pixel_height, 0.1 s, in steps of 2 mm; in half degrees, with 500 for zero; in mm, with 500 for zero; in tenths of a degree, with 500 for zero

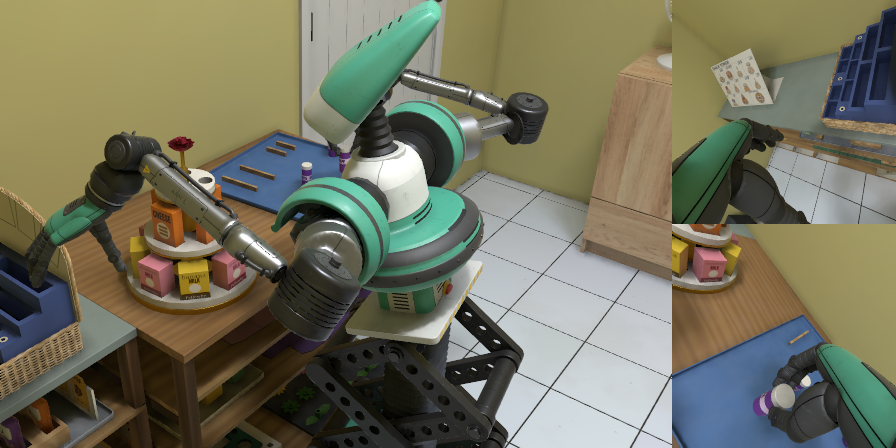R 39 826 1734, 0 100 -4, -99 1 13, 20, tips 15 29 124, 24 64 126, 7 64 125, -10 41 57, -22 41 52. L -379 665 959, 1 100 -1, 99 -1 16, 96, tips 15 12 123, 21 -106 124, 4 -106 125, -13 -107 122, -28 -104 102. Base. Camera 1753, 1 52 86, 100 -2 0

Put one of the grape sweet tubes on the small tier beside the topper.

R328146473498495501485t503524491i498487496m499489496r500500500l500500500 L079267544 B500500500
